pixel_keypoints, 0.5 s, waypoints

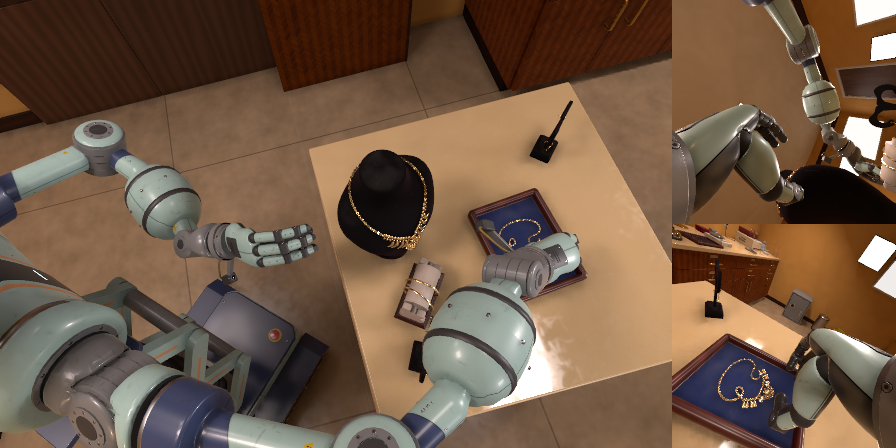R 361 56 834, 13 19 97, 93 -37 -5, 22, tips 16 21 107, 17 72 108, 6 44 74, -10 40 66. L -48 24 759, 97 -25 6, -12 -23 97, 65, tips 15 -7 124, 22 -86 125, 4 -88 125, -13 -86 122. Camera 1833, -8 -38 -92

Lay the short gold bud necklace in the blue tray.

R730554383678545402699533406t500500500m500500500r500501500 L358542452434501467432526436t500510500i499490500m500491500r500489500
